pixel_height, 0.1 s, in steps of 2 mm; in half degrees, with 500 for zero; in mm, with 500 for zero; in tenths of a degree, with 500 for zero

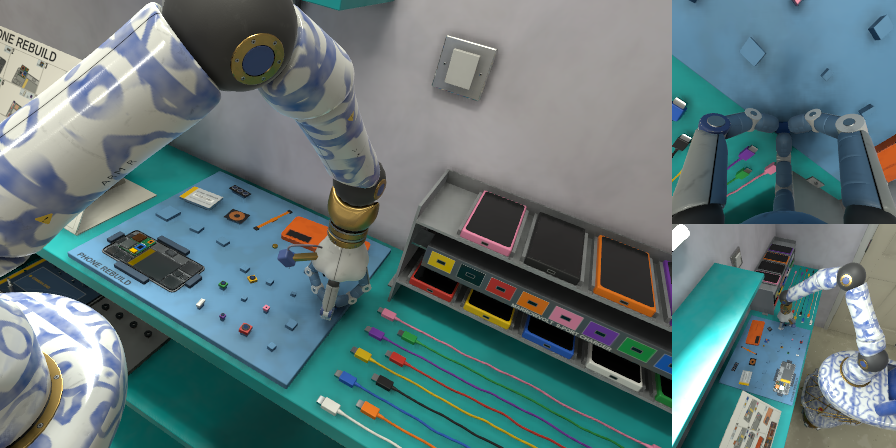R 84 553 546, 0 100 0, 22 0 97, 13, tips 0 -16 133, 12 7 133, -12 7 133. Base. Camera 1375, 10 57 82, 99 -17 0

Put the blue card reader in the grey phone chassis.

R312296413500508500487t500502499i497498498m503498498 B500500500
